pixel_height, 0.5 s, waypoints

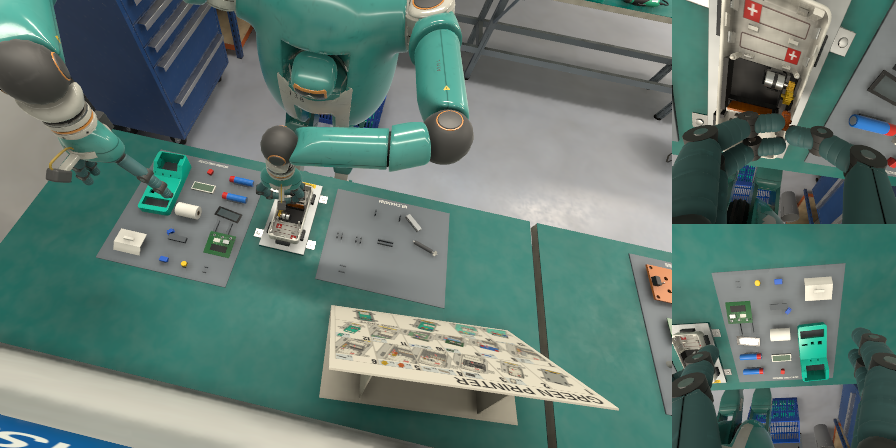R -349 527 342, 0 100 0, -98 0 22, 126, tips 0 -75 146, 12 74 147, -12 74 147. L -84 710 435, -7 99 12, -100 -6 -3, 0, tips 0 10 130, 12 -8 131, -12 -5 130. Base. Camera 761, 7 89 46, 100 -8 0

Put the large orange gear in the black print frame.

R126182234t500500500i500500500m500500500 L282198047500500501500t500499499i500503499m500500500 B500500500
